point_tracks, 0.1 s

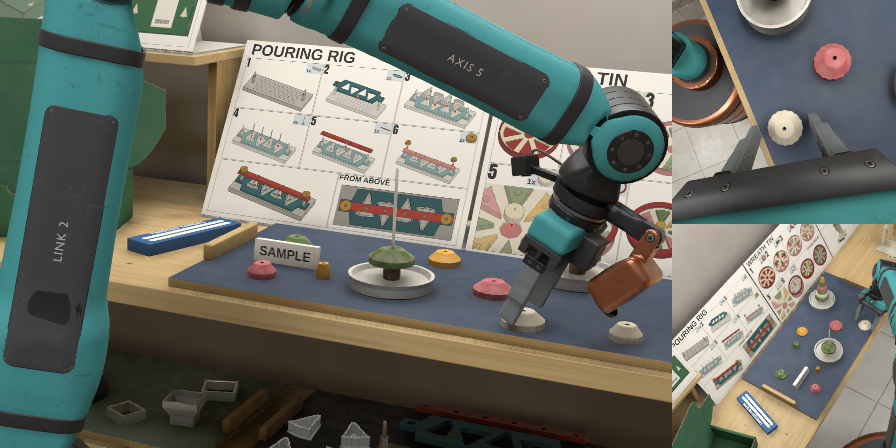R 215 90 1273, -37 82 43, 54 -18 82, 67. Camera 432, 4 -97 -25
0: (573.0, 214.7, 1.221)
1: (508.3, 311.4, 1.237)
2: (539.4, 293.1, 1.308)

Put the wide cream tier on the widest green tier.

0: (571.6, 223.9, 1.223)
1: (507.2, 320.5, 1.239)
2: (538.3, 301.6, 1.310)
